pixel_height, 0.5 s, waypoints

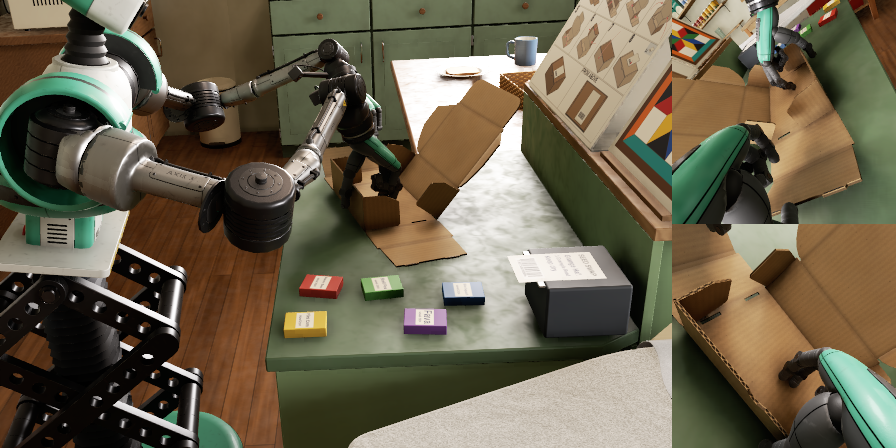R 24 538 1266, -24 96 -14, 82 28 50, 68, tips 15 7 124, 25 89 125, 6 89 125, -10 41 66, -21 39 60. L 18 527 1522, 6 99 -12, -42 13 90, 29, tips 15 -17 107, 16 -78 107, 6 -43 75, -10 -40 66, -21 -39 60. Base. Camera 567, -2 42 91, 100 5 0

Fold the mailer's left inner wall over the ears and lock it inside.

R365212006497499506521t500501500i502522496m504520501r500500498l500500499 L360143060499499500497t504499498i500500500m500500499r500500499l500500500 B500500500
